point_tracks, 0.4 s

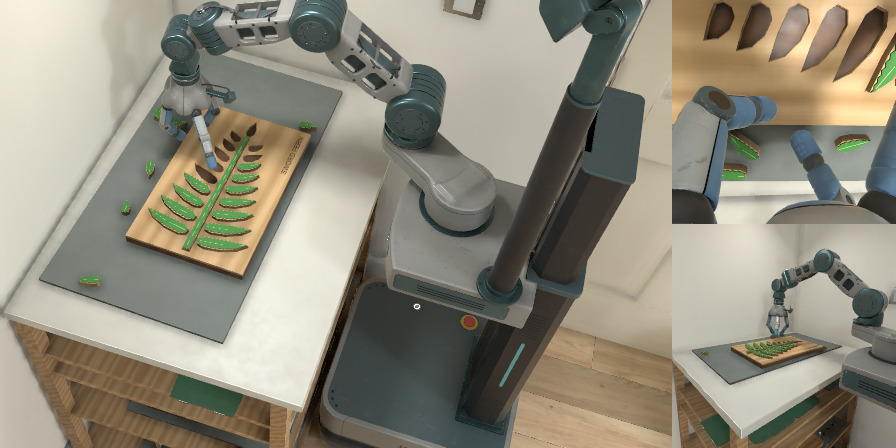R -320 -207 1866, -7 61 79, -88 33 -33, 25, tips 0 -22 157, 122 0 140, 0 22 157, -123 0 139. Base. Camera 1491, 8 -58 -81
0: (186.2, 89.7, 1.771)
1: (199.8, 126.5, 1.873)
2: (180.6, 132.5, 1.858)
3: (0.000, -0.022, 0.157)
4: (0.122, 0.000, 0.140)
5: (0.000, 0.022, 0.157)
6: (-0.123, 0.000, 0.139)
base: (0.000, 0.000, 0.000)

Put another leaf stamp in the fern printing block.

0: (188.2, 55.8, 1.826)
1: (201.6, 94.9, 1.925)
2: (181.4, 95.7, 1.919)
3: (0.000, -0.022, 0.158)
4: (0.124, 0.000, 0.138)
6: (-0.124, 0.000, 0.138)
